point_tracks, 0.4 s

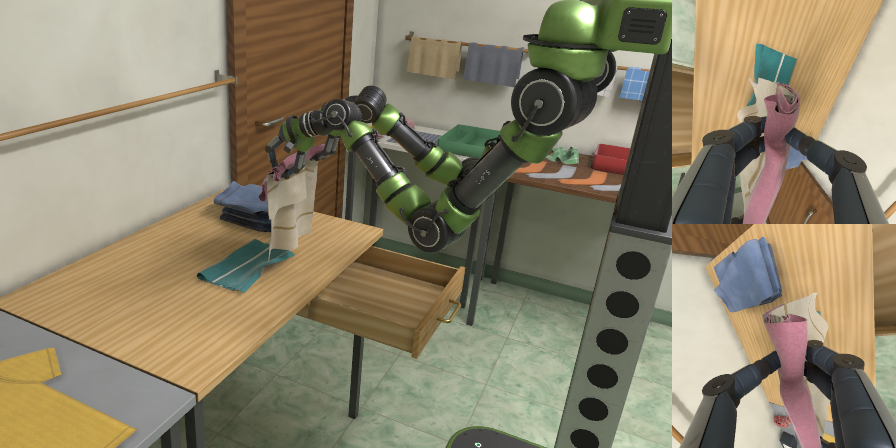R -65 -201 1681, -47 69 55, 65 69 -32, 3, tips 0 -8 141, 12 12 145, -12 12 145. L -148 -140 1535, -46 69 55, -83 -55 -1, 4, tips 0 8 141, 12 -13 145, -12 -14 145. Base. Camera 1631, 5 -91 -41
0: (331.5, 117.8, 1.615)
1: (309.1, 148.8, 1.685)
2: (314.3, 154.2, 1.677)
3: (0.000, -0.008, 0.141)
4: (0.012, 0.012, 0.145)
5: (-0.012, 0.012, 0.145)
10: (297.3, 132.1, 1.469)
11: (273.3, 165.7, 1.535)
12: (281.1, 171.0, 1.535)
13: (0.000, 0.008, 0.141)
14: (0.012, -0.013, 0.145)
15: (-0.012, -0.014, 0.145)
base: (0.000, 0.000, 0.000)

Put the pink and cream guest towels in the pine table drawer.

0: (353.8, 116.3, 1.637)
1: (331.4, 147.7, 1.706)
2: (336.0, 152.2, 1.700)
3: (0.000, 0.009, 0.132)
4: (0.012, -0.005, 0.138)
5: (-0.012, -0.006, 0.138)
10: (322.2, 130.5, 1.491)
11: (298.5, 164.6, 1.557)
12: (305.0, 168.7, 1.558)
13: (0.000, -0.009, 0.132)
14: (0.012, 0.004, 0.137)
15: (-0.012, 0.003, 0.137)
